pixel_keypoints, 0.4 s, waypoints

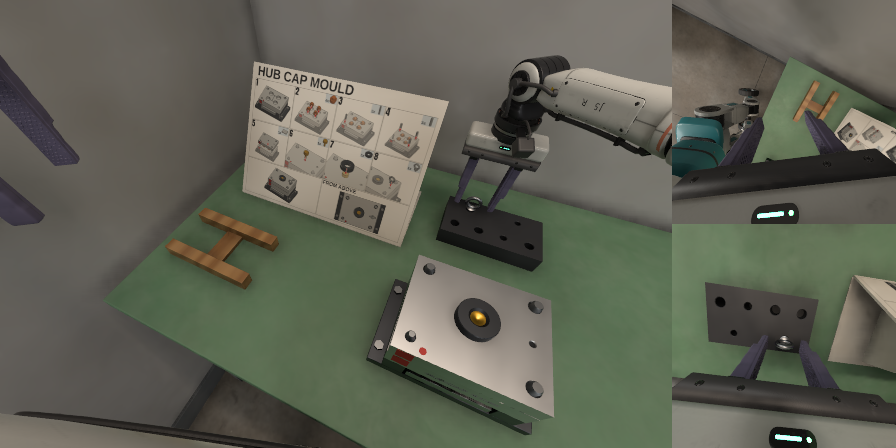R 307 -53 637, 0 64 77, -91 -32 27, 58. L -297 -44 292, 0 63 77, -17 -76 63, 77. Base. Head 7 50. Camera 527, 0 -64 -77

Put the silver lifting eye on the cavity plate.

R658400509645470517627462500 L106239499227390499182486498 B500500500 E499500
